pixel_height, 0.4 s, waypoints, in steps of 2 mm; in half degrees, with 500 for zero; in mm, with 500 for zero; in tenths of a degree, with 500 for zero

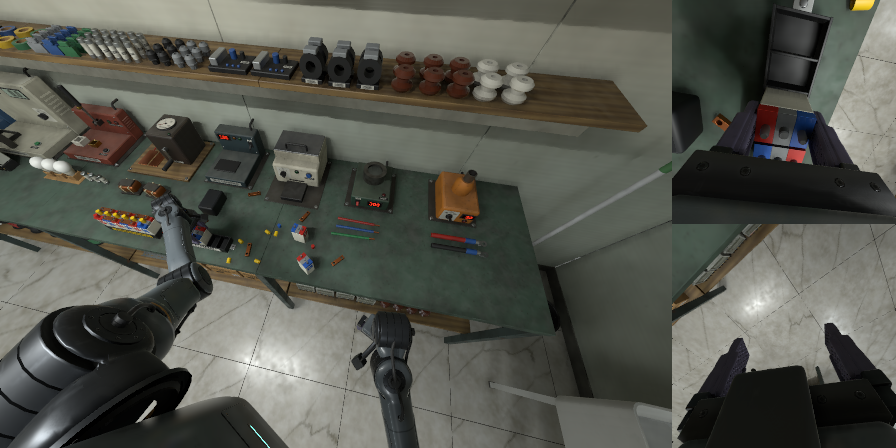R 116 727 46, 0 100 0, 80 0 -60, 94. L -574 834 440, 0 100 1, -20 1 -98, 60. Base. Camera 1794, 0 86 51, 100 0 0

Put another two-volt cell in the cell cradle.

R375336533 L199233479499500500510 B500500500
